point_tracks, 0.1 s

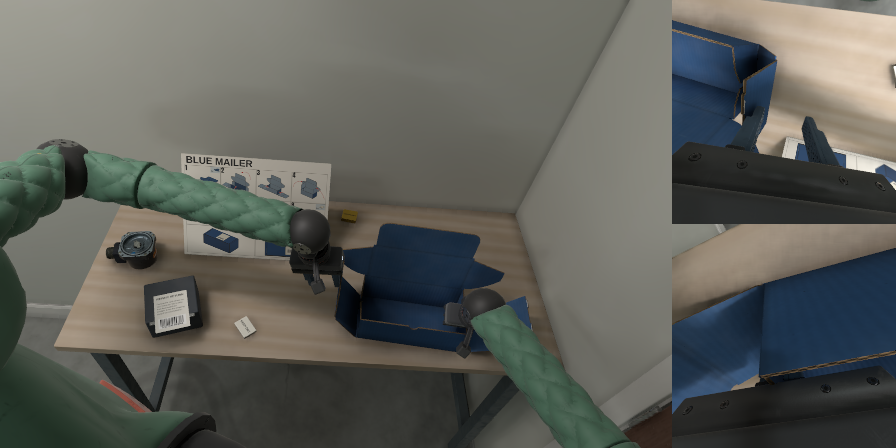R 309 250 1150, -1 34 94, -99 -14 4, 3. L -28 133 1065, 13 56 82, -99 -3 17, 50. Base. Camera 1882, 7 -66 -75
0: (471.2, 314.7, 1.037)
1: (461.7, 322.7, 1.149)
2: (452.8, 321.3, 1.150)
10: (314.6, 253.6, 0.967)
11: (308.3, 279.0, 1.071)
12: (337.6, 280.4, 1.059)
base: (0.000, 0.000, 0.000)

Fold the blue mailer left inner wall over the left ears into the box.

0: (470.2, 317.9, 1.042)
1: (460.7, 324.4, 1.155)
2: (452.2, 323.1, 1.156)
10: (323.6, 254.2, 0.966)
11: (313.2, 279.8, 1.072)
12: (351.0, 281.2, 1.055)
